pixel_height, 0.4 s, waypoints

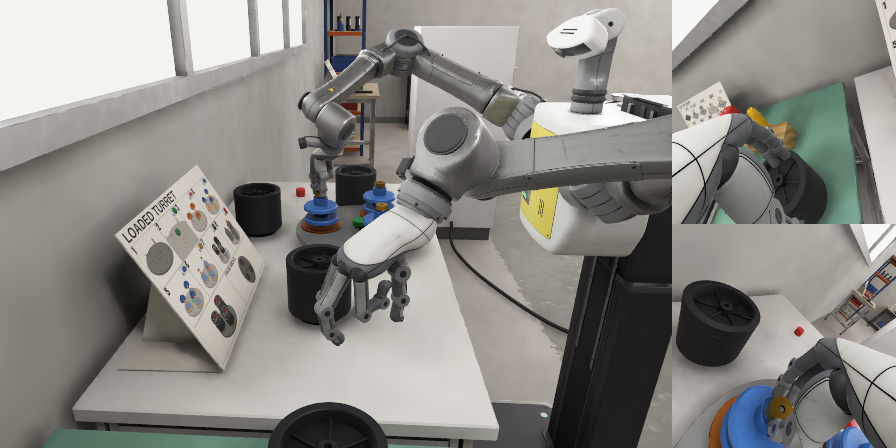R -43 418 1266, 0 100 0, -28 0 96, 23, tips 15 30 134, 26 68 135, 7 70 135, -11 45 63. L 36 333 506, 0 100 0, 88 0 48, 71, tips 12 -8 134, 26 -94 135, 7 -94 136, -11 -44 71. Base. Camera 568, 0 38 93, 100 0 0

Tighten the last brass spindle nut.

R319190150500527500485t503533487i497485495m500484493r500502497 L364318234500500500501t500500500i500500500m500500500r500500499 B500500500
